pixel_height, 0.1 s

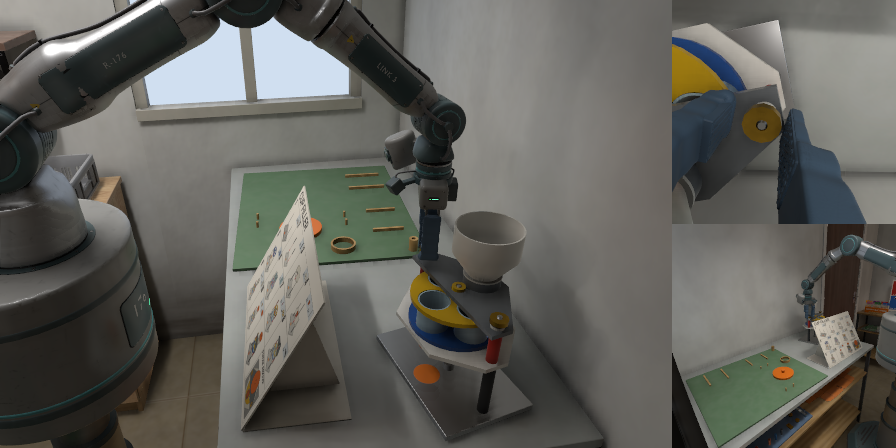R 171 510 832, 0 100 0, 11 0 99, 39. Base. Camera 733, -1 49 87, 100 1 0

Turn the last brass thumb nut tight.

R422243222500439500500 B500500500
